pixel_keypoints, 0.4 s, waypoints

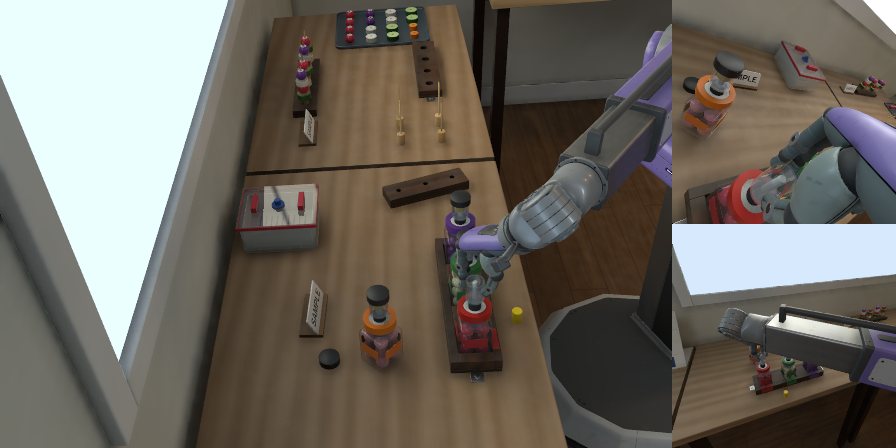R 232 99 1264, 6 78 63, -66 -44 61, 24, tips 15 27 122, 24 66 123, 6 66 123, -8 28 65, -17 31 57. Base. Camera 1071, -9 -77 -64

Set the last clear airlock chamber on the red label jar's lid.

R642509503644597506631584499t502517495i498489498m500492497r500500499l501500501
